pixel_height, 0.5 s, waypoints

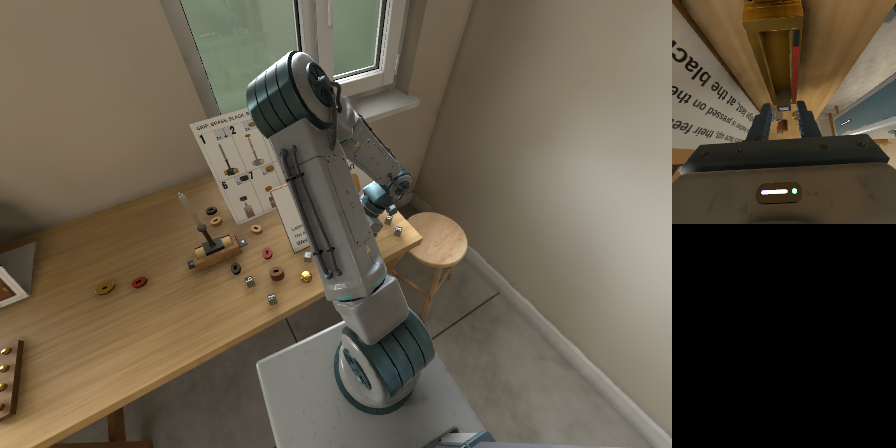R 12 626 418, -56 76 -32, 50 1 -86, 34. Camera 668, 0 79 61, 100 0 0

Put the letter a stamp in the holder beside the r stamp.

R345204136525450511508
